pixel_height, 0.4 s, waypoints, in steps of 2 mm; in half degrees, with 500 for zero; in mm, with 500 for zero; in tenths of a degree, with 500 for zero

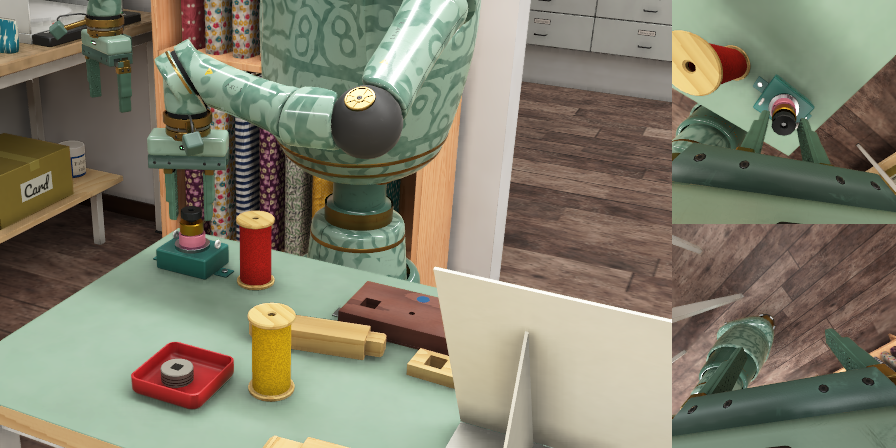R -408 493 1685, 0 100 0, -63 0 77, 110. L -199 541 1270, 0 100 0, -100 0 0, 40. Base. Camera 1432, 1 40 92, 100 -3 0

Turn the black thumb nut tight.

R109097470 L190209446500499500460 B500500500
